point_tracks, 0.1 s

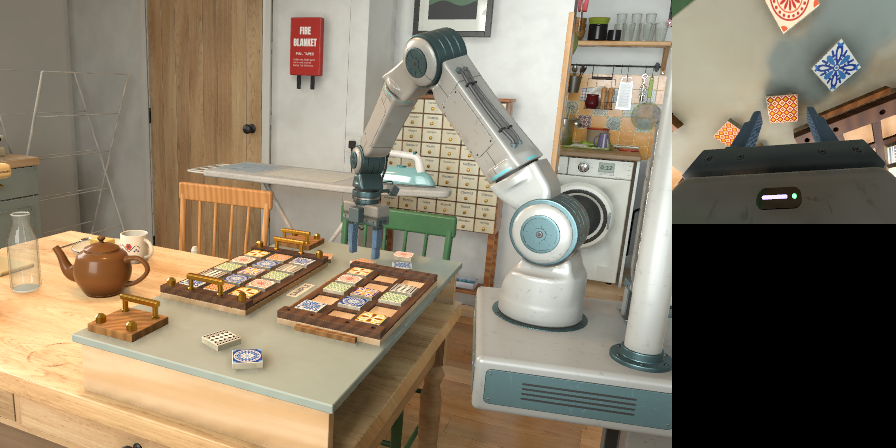R 69 65 1487, -4 97 22, 70 18 -69, 64. Base. Camera 556, 4 -97 -23
0: (365.4, 201.7, 1.461)
1: (350.9, 246.1, 1.516)
2: (376.0, 253.4, 1.458)
base: (0.000, 0.000, 0.000)

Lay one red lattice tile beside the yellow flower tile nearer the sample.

0: (365.9, 202.2, 1.462)
1: (351.1, 246.3, 1.518)
2: (375.9, 254.0, 1.460)
